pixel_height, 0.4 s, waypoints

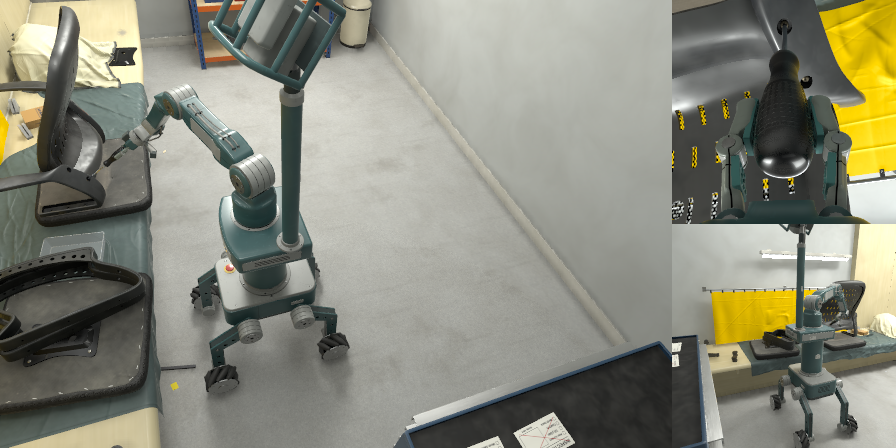R -781 1240 1385, -76 60 -27, 22 -16 -96, 31. Base. Camera 1569, 7 75 65, 100 -9 0

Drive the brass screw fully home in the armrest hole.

R117154326455537484469 B500500500
